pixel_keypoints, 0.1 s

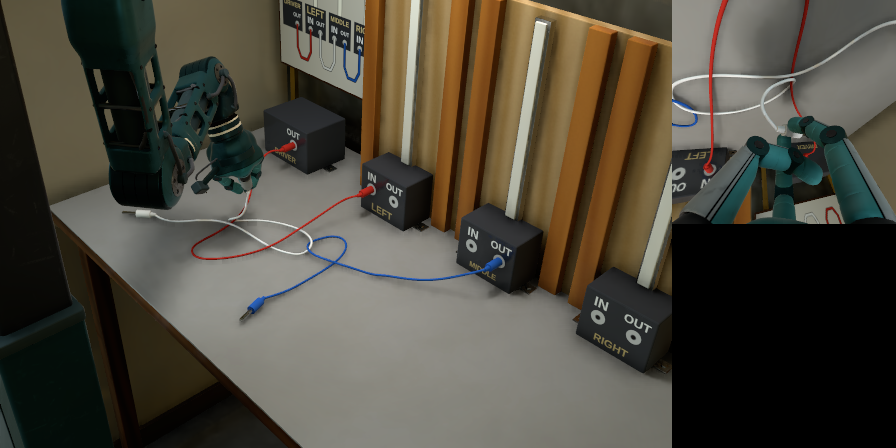R -167 -68 1414, 9 49 86, -42 -77 48, 22, tips 0 30 107, 12 7 154, -12 7 154. Base. Camera 1638, 1 -83 -56

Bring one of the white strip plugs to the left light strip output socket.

R412396492429459495427440490t500500500i485491491m516491491 B500500500
